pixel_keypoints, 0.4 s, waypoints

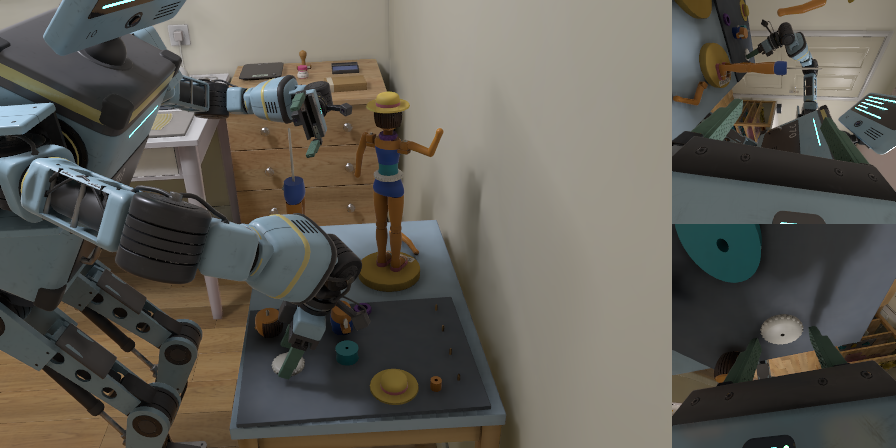R -85 230 1050, -39 81 44, 3 49 -87, 67. L -77 -219 1416, -15 54 -83, -27 -83 -50, 110. Base. Camera 741, -5 -87 -49

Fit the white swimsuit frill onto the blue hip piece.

R476622503452674503449725503 L476330500
